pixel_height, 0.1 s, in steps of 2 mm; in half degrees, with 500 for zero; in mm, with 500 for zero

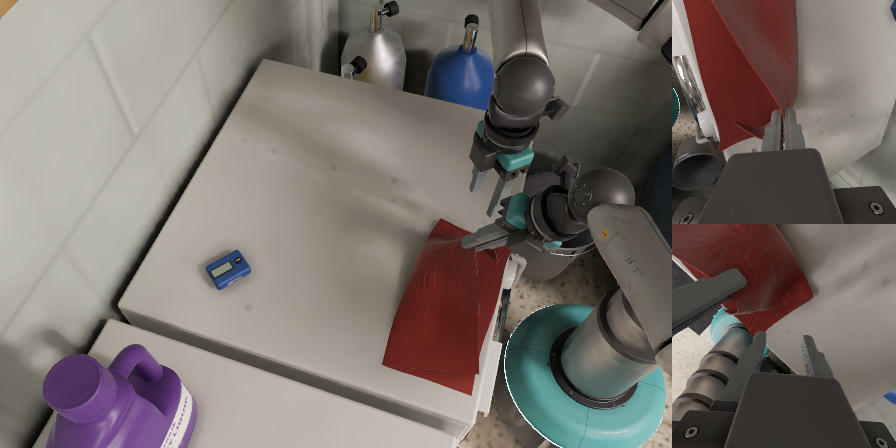R 224 728 517, 1 100 0, -40 1 92, 40. L 198 739 441, -44 86 25, -83 -50 26, 2. Camera 1684, -1 84 54, 100 1 0

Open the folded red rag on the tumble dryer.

R473179481500500500500 L459233479486499488498
